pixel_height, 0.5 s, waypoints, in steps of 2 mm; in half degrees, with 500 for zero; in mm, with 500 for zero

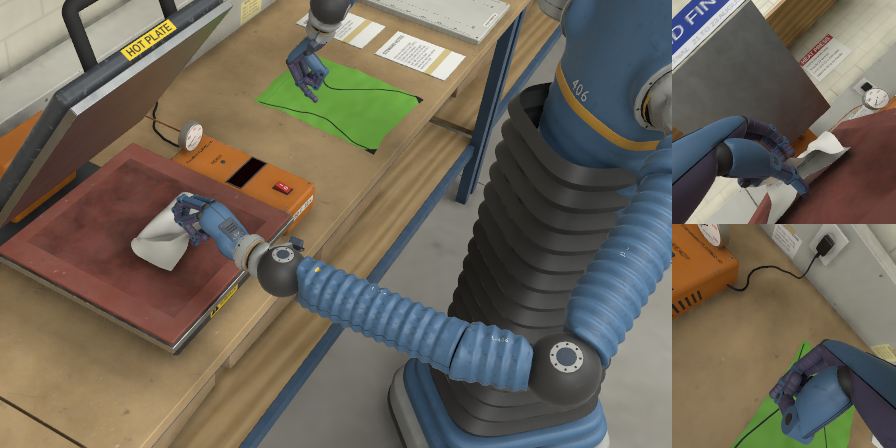R 78 1183 1708, 35 91 -21, -79 41 46, 0, tips 22 47 90, 15 42 142, 7 34 80, -9 31 71. L -146 1148 1199, -62 64 46, 51 77 -38, 37, tips 15 -16 144, 23 -68 142, 6 -68 142, -9 -32 71. Camera 2157, 7 68 73, 99 -11 0

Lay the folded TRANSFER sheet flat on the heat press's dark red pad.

R314096487500500500500t500501500i499500500m500500500r500500500 L203236506500500500501t500501500i501500500m500500500r500500499
